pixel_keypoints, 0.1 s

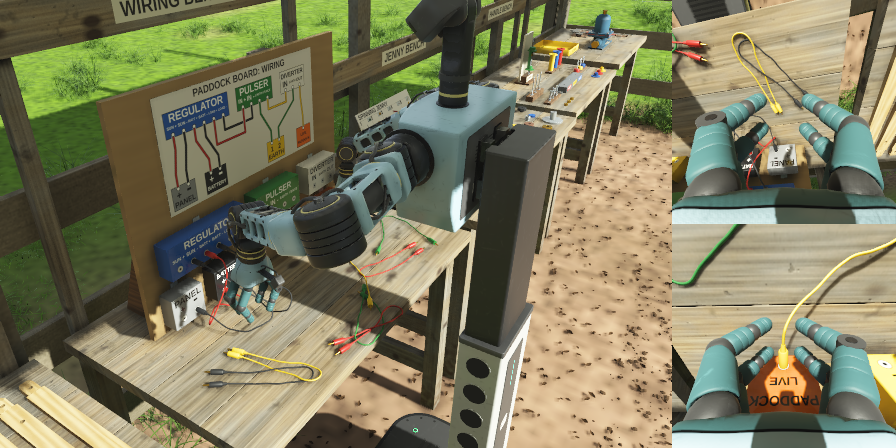R 39 -45 1926, 1 87 50, -57 41 -71, 23, tips 19 -20 132, 19 20 131, -19 20 131, -19 -20 131. L -175 179 1225, -3 85 53, -70 36 -62, 35, tips 19 26 131, 19 -26 131, -19 -26 131, -19 26 131. Base. Camera 992, -2 -87 -49

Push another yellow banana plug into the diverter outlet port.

R511431500t500500500i500500500m500500500r500500500 L416555499407632498429613501t500500500i500500500m500500500r500500500 B500500500
